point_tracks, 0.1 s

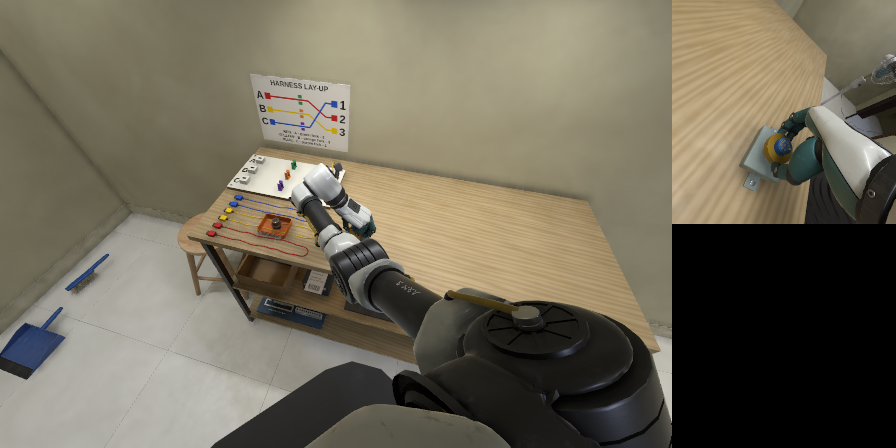R 67 22 849, 0 66 75, 97 19 -17, 40, tips 12 19 124, 24 74 125, 6 73 125, -10 43 56, -22 42 51. Base. Head -31 48. Camera 714, 0 -66 -75
0: (358.5, 202.7, 0.759)
1: (347.0, 227.9, 0.854)
2: (365.3, 231.6, 0.844)
3: (0.012, 0.019, 0.124)
4: (0.024, 0.074, 0.125)
5: (0.006, 0.073, 0.125)
6: (-0.010, 0.043, 0.056)
7: (-0.022, 0.042, 0.051)
base: (0.000, 0.000, 0.000)
head: (-0.546, 0.845)

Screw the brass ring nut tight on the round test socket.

0: (359.0, 202.3, 0.760)
1: (349.7, 227.7, 0.855)
2: (363.4, 230.7, 0.846)
3: (0.020, 0.034, 0.122)
4: (0.023, 0.067, 0.124)
5: (0.006, 0.068, 0.124)
6: (-0.011, 0.043, 0.056)
7: (-0.021, 0.041, 0.051)
head: (-0.544, 0.846)
